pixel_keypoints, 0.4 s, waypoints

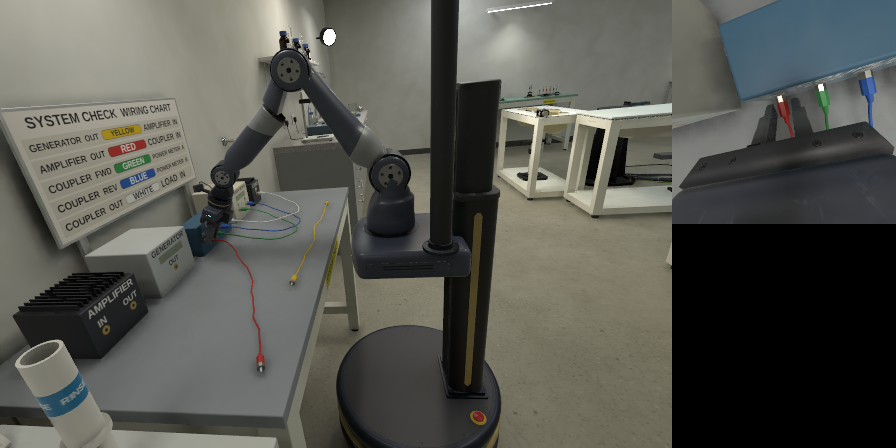R -394 44 1034, -34 85 41, 12 -39 91, 23. Base. Camera 444, -10 -92 -38

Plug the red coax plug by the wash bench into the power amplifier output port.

R384467495373522491380511499 B500500500
